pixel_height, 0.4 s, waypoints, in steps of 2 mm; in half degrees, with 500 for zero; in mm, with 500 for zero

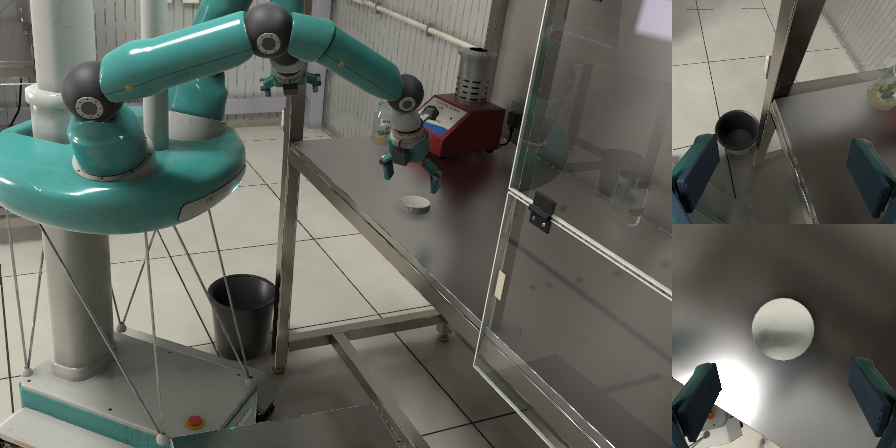R 211 590 1466, 21 91 35, 86 0 -52, 96. L -62 478 1704, 4 59 81, 99 -16 6, 96. Camera 1414, 4 43 90, 100 -9 0

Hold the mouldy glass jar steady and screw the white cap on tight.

R411182412500500500500 L323104450545542505500
